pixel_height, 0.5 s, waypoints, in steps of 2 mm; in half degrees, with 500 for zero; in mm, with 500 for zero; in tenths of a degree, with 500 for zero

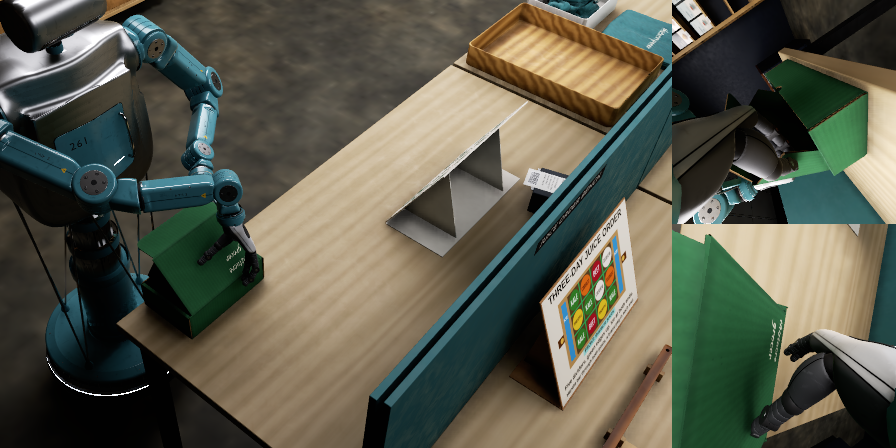R -207 1379 1194, -49 78 -40, 84 55 4, 96, tips 15 -12 123, 22 106 124, 4 107 125. L -229 1378 1339, 76 21 -61, 63 0 78, 1, tips 14 -34 125, 20 -49 124, 5 -50 123. Base. Camera 2300, 3 71 70, 100 -4 0

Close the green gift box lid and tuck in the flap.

R223269460500500500500t500500501i500500501 L216206470505514502514t501503500i501488501m500490502 B500500500
